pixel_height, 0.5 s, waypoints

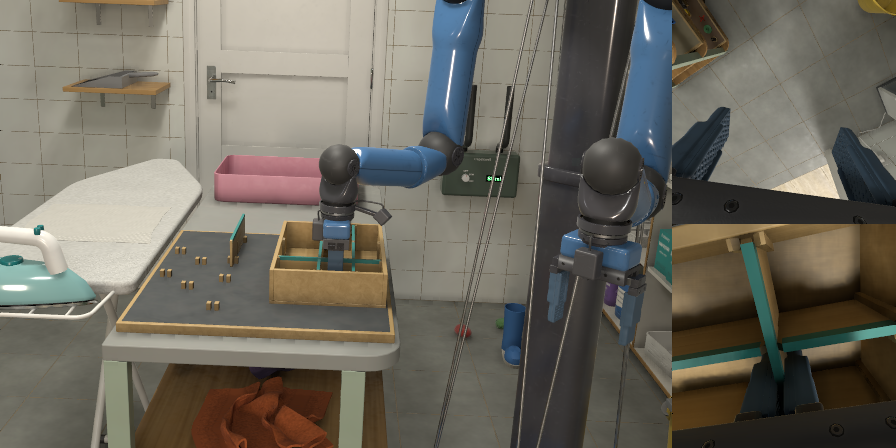R 17 540 1432, 0 100 0, -2 0 -100, 9. L 370 437 1015, 0 100 0, 73 0 -68, 94. Base. Camera 585, 1 29 96, 100 -4 0

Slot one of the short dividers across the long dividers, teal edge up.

R334277043500500500513 L590322148500500500500 B500500500
